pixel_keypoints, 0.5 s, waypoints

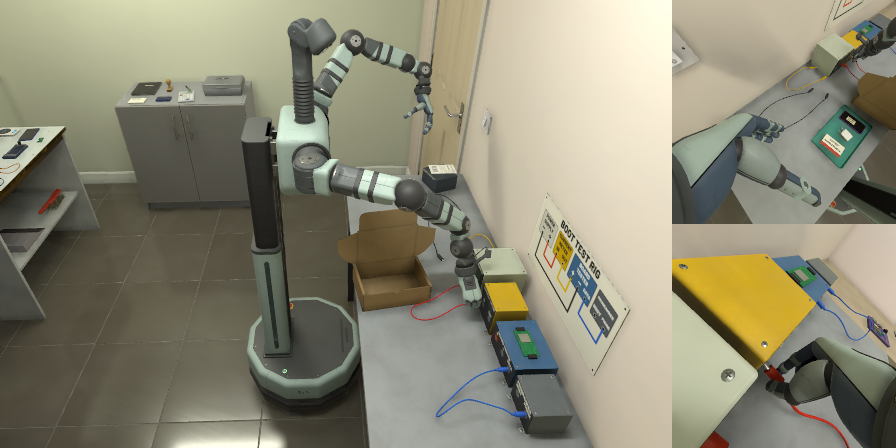R 441 256 1487, 20 67 72, 9 72 -69, 2, tips 13 28 104, 14 47 106, 5 38 54, -8 36 47. L 309 -385 1796, -59 81 6, -80 -57 -18, 81, tips 13 10 103, 18 -89 104, 3 -89 105, -11 -90 102. Base. Camera 1150, -1 -80 -60

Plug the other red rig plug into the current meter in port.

R640584501638615499639619504t502509498i500490496m500500500r500500500 L597312500 B500500500
